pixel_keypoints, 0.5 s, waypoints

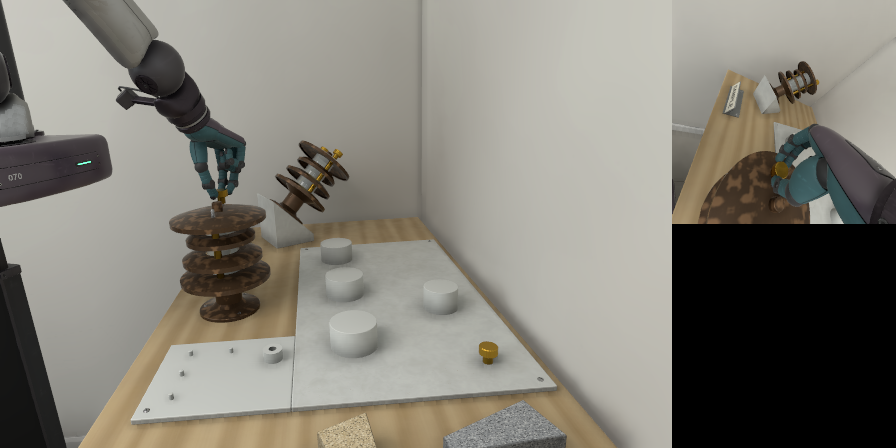R -211 -63 815, 7 95 31, 39 -31 86, 18, tips 15 30 124, 23 62 125, 6 63 125, -10 42 56, -22 42 51. Base. Camera 1197, -5 -96 -28

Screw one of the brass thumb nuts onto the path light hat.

R375347504380450508388446493t502517495i499493498m500493497r501500500l501499501 B500501500
